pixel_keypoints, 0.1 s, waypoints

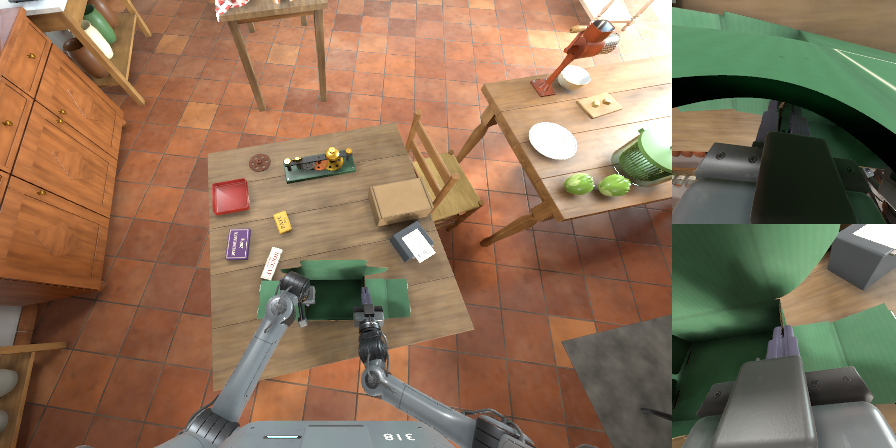R 104 245 886, -2 -63 78, 100 -2 1, 2. L -116 279 885, 0 49 87, 100 -2 1, 20. Base. Head 0 69. Camera 986, 0 -36 -93

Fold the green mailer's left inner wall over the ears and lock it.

R532646502523601504532601504 L463602495473614496460614496 B500501500 E501500
